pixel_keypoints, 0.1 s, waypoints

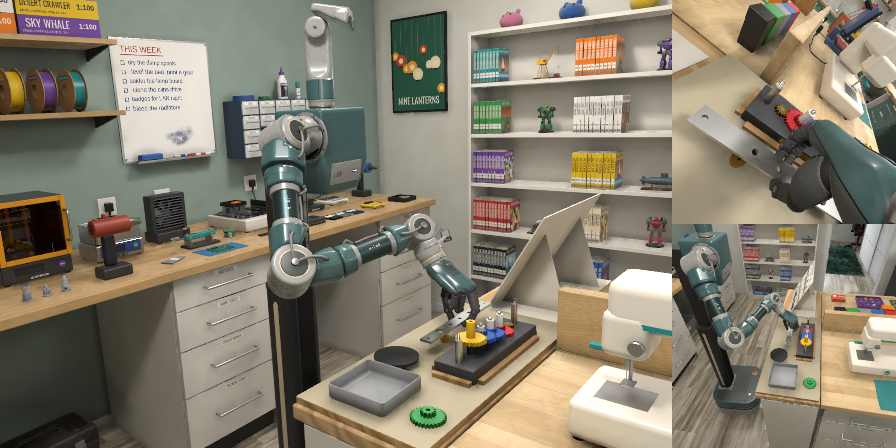R 285 218 1312, 4 98 20, 74 11 -66, 23, tips 15 29 124, 24 67 125, 6 67 125, -10 43 56, -22 41 51. Base. Camera 550, -5 -98 -20

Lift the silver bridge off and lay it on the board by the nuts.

R620575506614647503625652510t500507498i500496499m500496499r500500500l501499501 B500500501
